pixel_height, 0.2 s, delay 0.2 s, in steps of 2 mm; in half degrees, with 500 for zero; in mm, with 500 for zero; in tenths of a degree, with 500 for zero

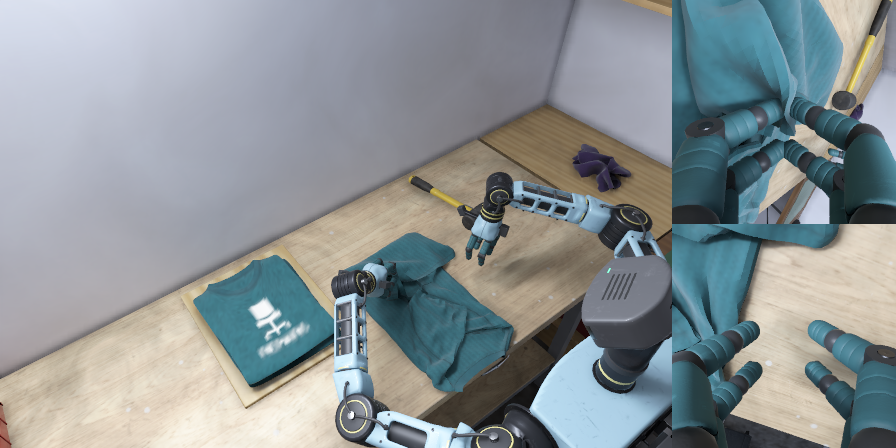R 348 1076 946, -9 99 -8, 58 12 80, 35, tips 19 -25 131, 19 26 131, -19 25 131, -19 -26 131. L 91 1087 883, 47 62 62, 19 -76 62, 0, tips 19 9 129, 19 -6 128, -19 -5 127, -19 5 127. Base. Camera 2049, -3 71 71, 100 5 0

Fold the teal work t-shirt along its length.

R478252487500500500499t500499500i500501500m500500500r500500500 L394282481500500500500t500482490i500526483m500524485r500476485 B523500499
